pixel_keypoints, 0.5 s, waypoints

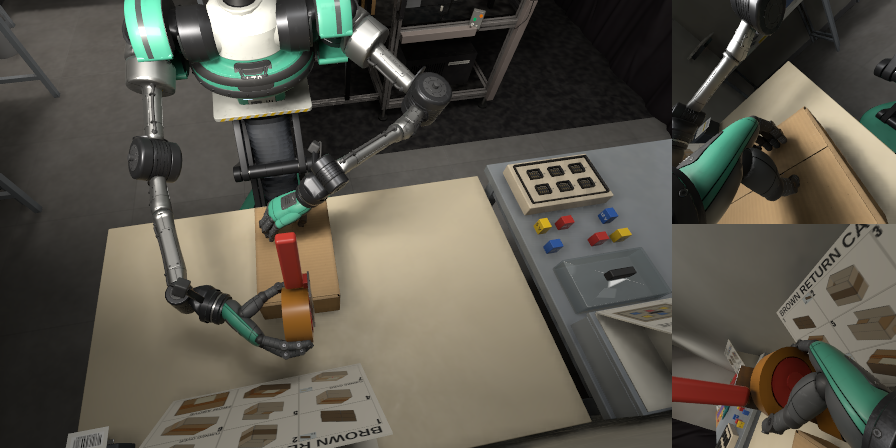R -75 163 705, 93 -32 17, 36 85 -39, 96, tips 14 -8 123, 20 112 120, 3 113 122, -13 109 121, -28 105 102. L -119 1 921, 0 52 86, 99 -13 8, 53, tips 15 -16 124, 20 -84 125, 4 -84 125, -12 -86 122, -27 -88 109. Base. Camera 1711, 0 -51 -86

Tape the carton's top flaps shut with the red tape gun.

R401665542452593538470672544t499534501i497484504m502484502r505486503l500500500 L446460511469498510436505510t501506501i501500500m500499500r500500500l500500500 B500500500
